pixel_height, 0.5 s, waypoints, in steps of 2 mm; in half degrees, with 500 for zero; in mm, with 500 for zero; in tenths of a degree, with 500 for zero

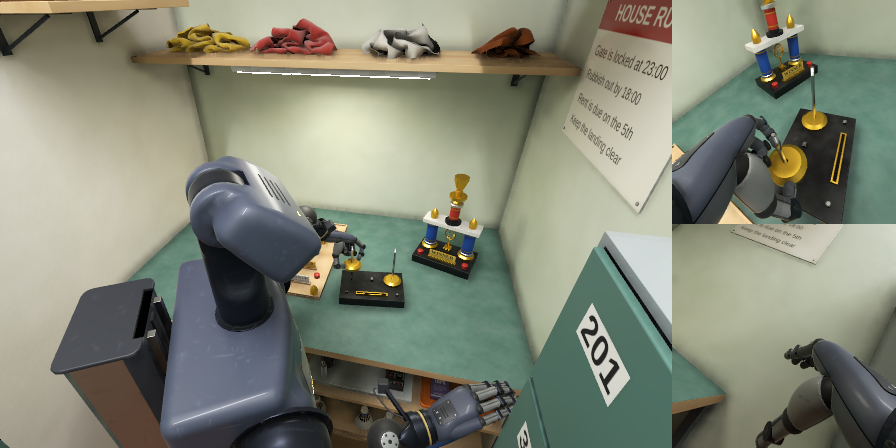R 293 695 379, 81 54 22, 52 -84 14, 96, tips 15 -12 123, 21 106 124, 4 106 125, -13 107 122, -28 104 102. L 42 710 837, 25 91 -33, -79 0 -61, 31, tips 15 -15 108, 16 -78 109, 6 -45 63, -10 -42 57, -22 -42 51. Base. Camera 1602, -1 55 83, 100 1 0

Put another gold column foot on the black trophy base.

R484404454t500500500i500500500m500500500r500500500l500500500 L351276420500500500485t501492499i501508498m500500500r500500500l501501500 B500500500
